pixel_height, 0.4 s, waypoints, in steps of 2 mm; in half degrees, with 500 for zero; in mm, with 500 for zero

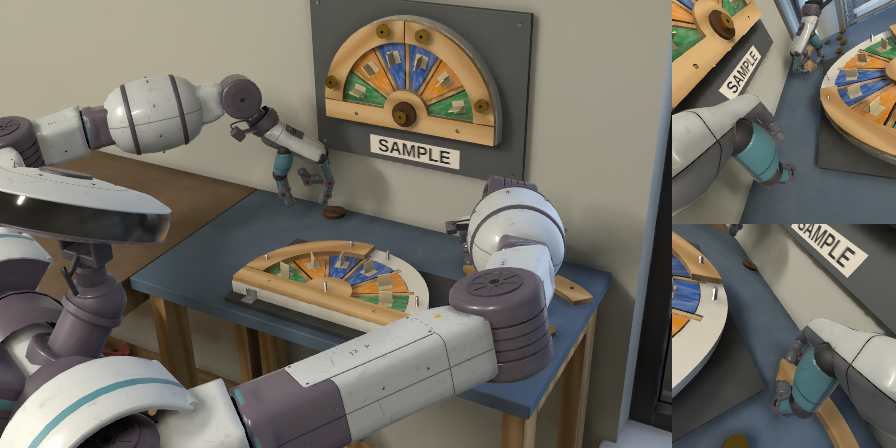R 223 915 1454, 0 100 4, -12 -4 99, 20, tips 24 30 133, 25 86 135, 9 55 79. L -100 826 1637, 2 100 1, -100 2 -1, 29, tips 21 -24 153, 22 -91 154, 9 -55 92. Camera 1755, -2 48 88, 100 5 0

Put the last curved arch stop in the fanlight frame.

R474275419500500500498t501500500i500499500m500500500 L306197464500500500501t500500500i500500500m500500500
